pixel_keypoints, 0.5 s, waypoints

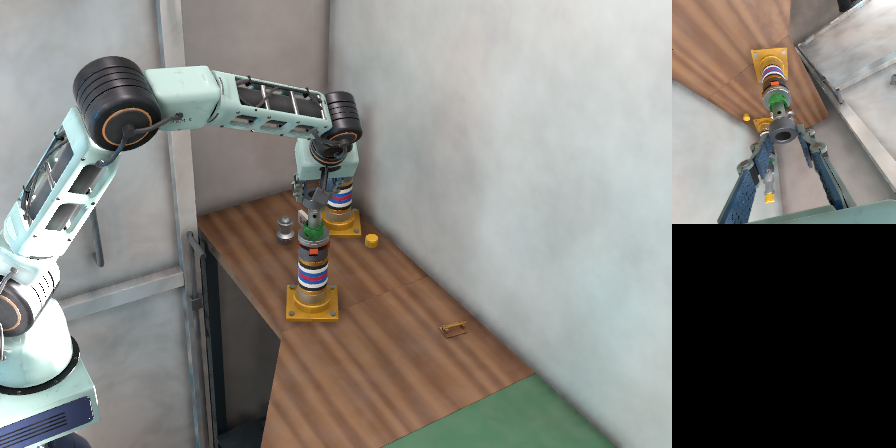R -38 -61 1504, -15 35 93, -98 9 -19, 43. Base. Camera 1092, 4 -82 -57

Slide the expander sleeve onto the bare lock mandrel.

R486437515491473514465476515 B500500500
